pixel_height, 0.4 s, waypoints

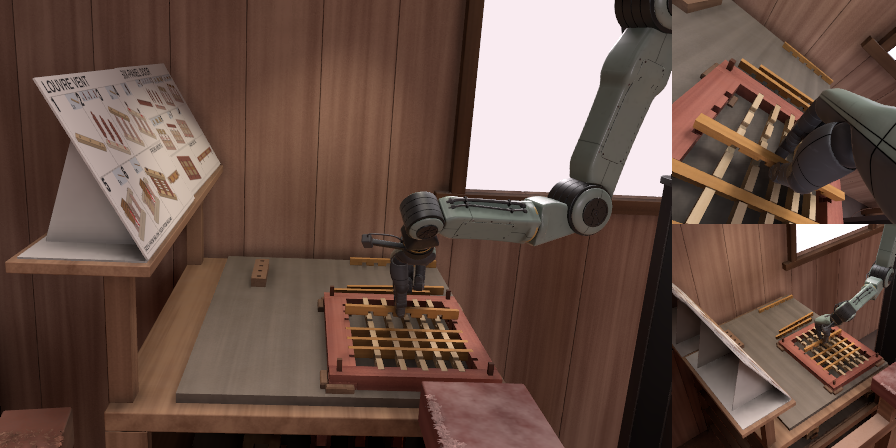R 160 512 1293, 1 100 2, 5 -2 100, 0, tips 20 41 149, 22 68 151, 8 53 85, -13 49 76. Base. Camera 592, 1 26 97, 100 -5 0

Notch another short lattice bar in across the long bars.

R398309069498503497500t501503499i501496499m500500500r500500501 B500500500
